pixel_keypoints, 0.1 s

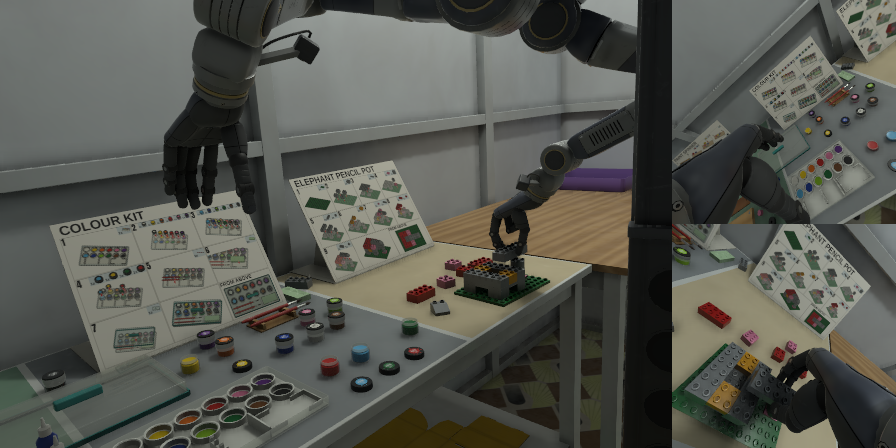R 401 55 1177, 9 97 21, -63 -11 77, 26, tips 15 27 124, 24 67 125, 6 68 125, -10 43 56, -22 42 51. L -140 -29 637, 9 97 21, 65 10 -75, 96, tips 15 12 123, 21 -106 124, 4 -106 125, -13 -107 122, -28 -104 102. Base. Camera 422, -9 -97 -21

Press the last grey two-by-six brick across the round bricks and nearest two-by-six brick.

R670463501678541506665538496t503525491i499487496m499488495r500500500l501499501 L374317500t500500500 B500500500
